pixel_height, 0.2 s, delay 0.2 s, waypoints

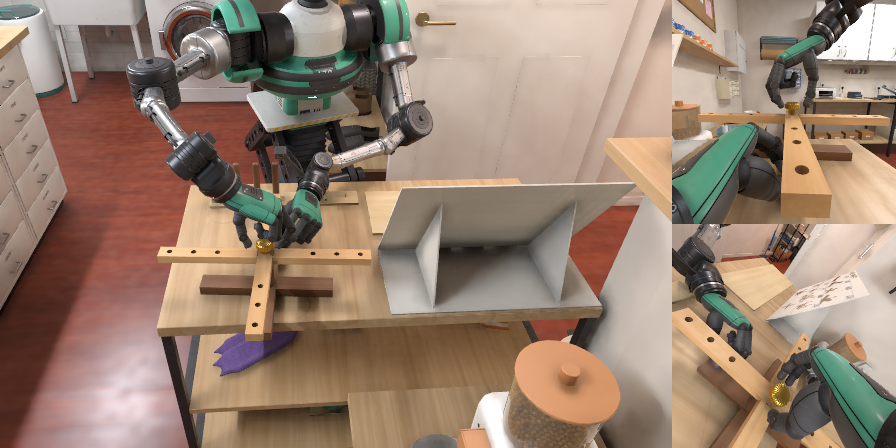R -117 631 775, 0 100 0, 99 0 17, 41, tips 15 19 124, 24 75 125, 6 75 125, -10 40 66, -21 39 59. L -104 721 877, -54 63 -55, -33 44 83, 4, tips 16 -37 124, 24 -57 126, 6 -57 125, -10 -40 66, -22 -39 60. Base. Camera 757, 2 61 80, 100 -3 0

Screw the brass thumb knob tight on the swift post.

R263240124501471499501t499499500i500499500m500500500r500500500l500500500 L276245030501500499513t493512502i500500500m500499501r500499499l501500499 B499500500
